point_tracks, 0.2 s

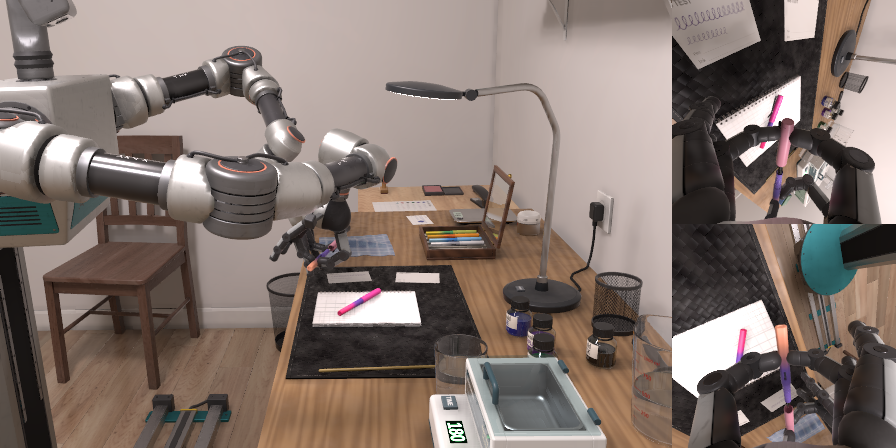R -41 79 1285, -23 91 35, -92 -32 22, 4, tips 0 -12 129, 23 78 145, 0 10 131, -23 78 145. L 7 44 1413, 68 73 -10, 65 -66 -38, 7, tips 0 14 127, 23 -78 145, 0 -11 131, -23 -88 141. Base. Camera 1300, -3 -96 -28
0: (328.1, 207.3, 1.243)
1: (319.9, 265.2, 1.282)
2: (308.6, 261.1, 1.287)
3: (0.000, -0.012, 0.129)
4: (0.023, 0.078, 0.145)
5: (0.000, 0.010, 0.131)
6: (-0.023, 0.078, 0.145)
10: (301.0, 203.1, 1.424)
11: (342.6, 239.0, 1.408)
12: (334.4, 247.1, 1.418)
13: (0.000, 0.014, 0.127)
14: (0.023, -0.078, 0.145)
15: (0.000, -0.011, 0.131)
16: (-0.023, -0.088, 0.141)
base: (0.000, 0.000, 0.000)

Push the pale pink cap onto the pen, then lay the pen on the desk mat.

0: (328.1, 207.4, 1.243)
1: (318.9, 264.9, 1.282)
2: (309.6, 261.5, 1.287)
3: (0.000, 0.003, 0.118)
5: (0.000, -0.013, 0.114)
10: (299.1, 204.3, 1.415)
11: (339.9, 241.5, 1.400)
12: (333.8, 247.5, 1.408)
13: (0.000, 0.004, 0.125)
15: (0.000, 0.016, 0.104)
16: (-0.023, -0.089, 0.140)
